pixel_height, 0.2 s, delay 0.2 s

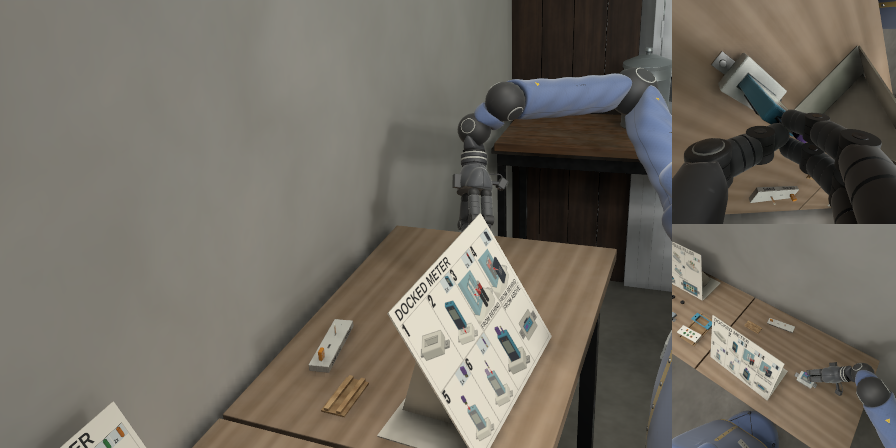R 240 759 1554, -12 84 -54, 28 -49 -83, 0, tips 0 -6 175, 15 7 178, -15 6 177. Base. Camera 894, -4 40 91, 100 10 0

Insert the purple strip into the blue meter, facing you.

R472241133500500500517t500483502i500512500m500511501 B500500500
